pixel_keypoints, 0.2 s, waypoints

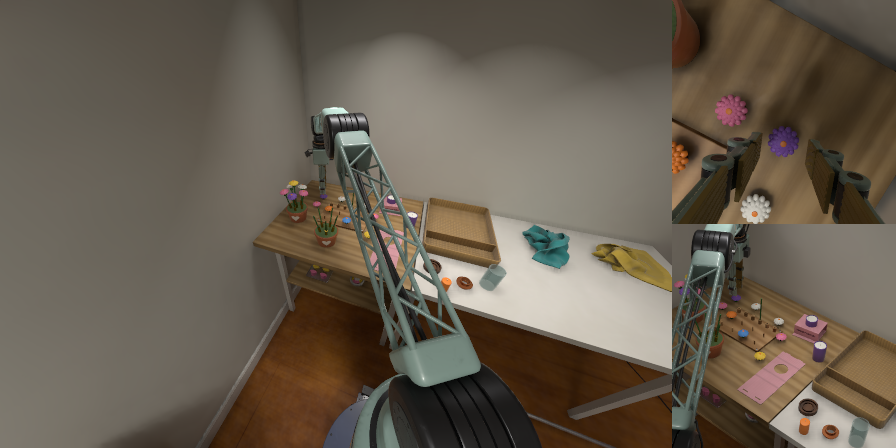R -74 -210 1281, 0 77 64, 1 -64 77, 56. Base. Head -28 40. Camera 740, 0 -77 -64

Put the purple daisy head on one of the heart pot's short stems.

R485421513 B500500500
